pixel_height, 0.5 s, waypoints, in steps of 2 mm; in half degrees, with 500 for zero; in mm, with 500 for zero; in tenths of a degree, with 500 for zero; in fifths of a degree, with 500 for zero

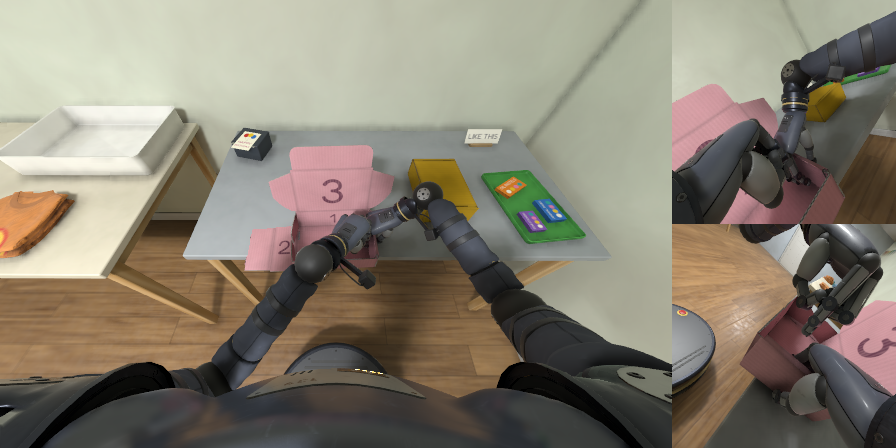R 113 612 356, -12 99 -2, -98 -12 -14, 11, tips 16 36 125, 21 62 126, 4 61 126, -12 60 121, -28 60 109. L 82 521 319, 33 89 31, -44 44 -78, 0, tips 21 -44 81, 18 -48 125, 6 -43 75, -10 -40 66, -22 -39 60. Base. Head 0 55. Camera 1392, 0 82 57, 100 0 0

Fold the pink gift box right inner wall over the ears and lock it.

R371242390500500500499t499500500i500499499m500499499r500500500l500500500 L371245417500490496500t500500500i499500500m500500500r500500500l500501501 B500500500
